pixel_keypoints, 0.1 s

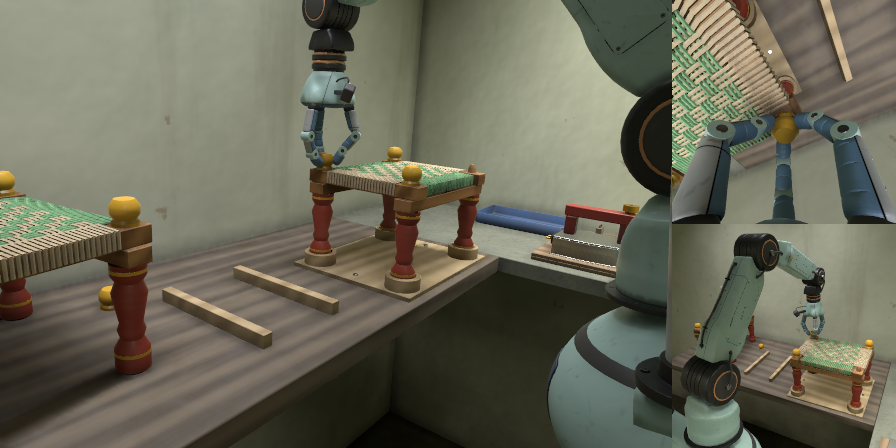R -19 -120 912, -4 97 26, -99 -8 13, 25, tips 0 -19 145, 19 10 146, -18 10 145. Base. Camera 322, 5 -97 -25

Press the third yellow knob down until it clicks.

R491297500497401501481399499t500506497i491495496m508496496
